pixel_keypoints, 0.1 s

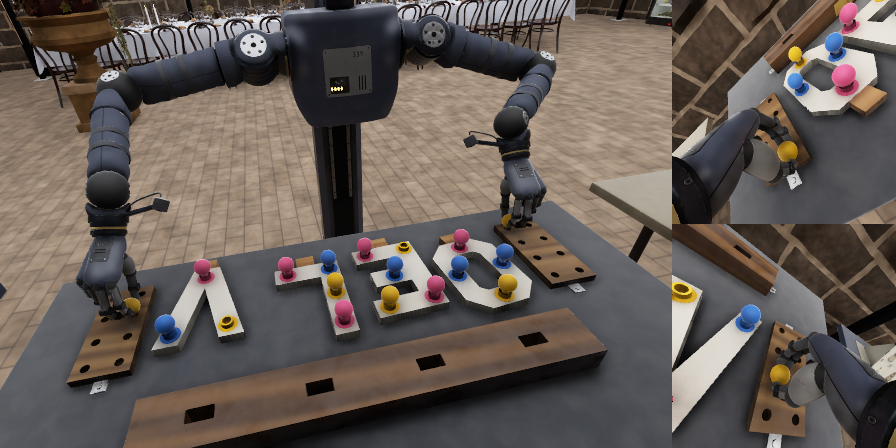R -402 155 711, 6 82 56, -1 57 -82, 25, tips 16 27 124, 24 67 125, 6 67 125, -10 41 65, -21 39 59. L 412 -13 865, 6 82 57, -12 -56 82, 26, tips 15 -25 124, 24 -66 125, 6 -67 125, -10 -40 65, -21 -39 59. Base. Camera 553, -6 -82 -57

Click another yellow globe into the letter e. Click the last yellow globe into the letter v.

R265537490295601482289618500t502521494i498490497m500489496r500500497l501500498 L684413489670477483676487498t501485496i499508498m500507497r500500497l501500497 B500500500
